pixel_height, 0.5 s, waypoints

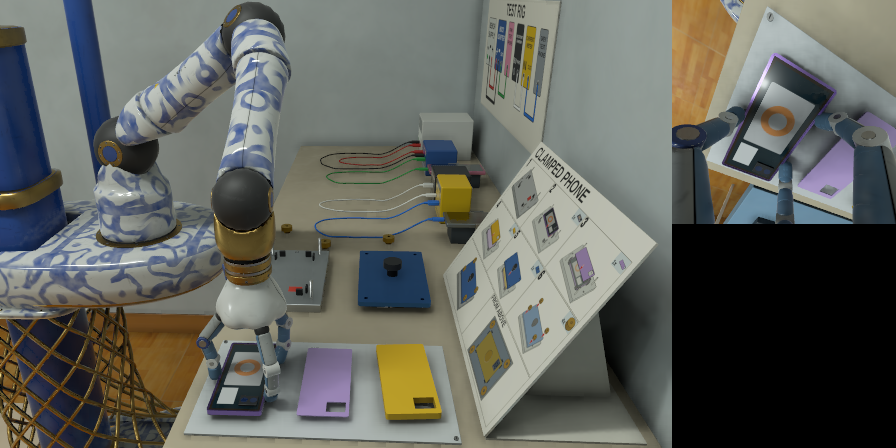R -114 481 634, 0 100 0, 100 0 -6, 84, tips 0 -56 147, 39 25 146, -40 25 147. Base. Camera 505, 0 38 92, 100 1 0

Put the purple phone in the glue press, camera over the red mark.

R259323083500500500485t500509500i499493499m502493499 B500500500
